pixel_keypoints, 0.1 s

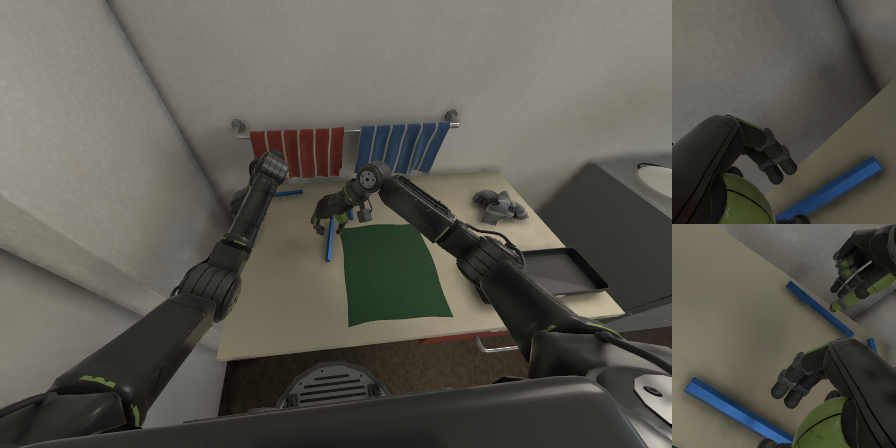R -17 18 666, 0 63 77, -100 -6 5, 34, tips 15 22 125, 24 71 125, 6 71 126, -9 40 66, -21 39 60. L -257 -23 699, 0 63 77, 100 5 -3, 34, tips 15 -22 125, 24 -71 125, 7 -71 125, -10 -40 66, -21 -39 60. Base. Head -6 50. Camera 1356, 0 -64 -77

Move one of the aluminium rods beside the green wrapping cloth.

R492465501t500500500i500500500r500500500l500501500 L405444500425488500410487500t500500500i500500500m500500500r500500500l500499500 B500500500 E500500
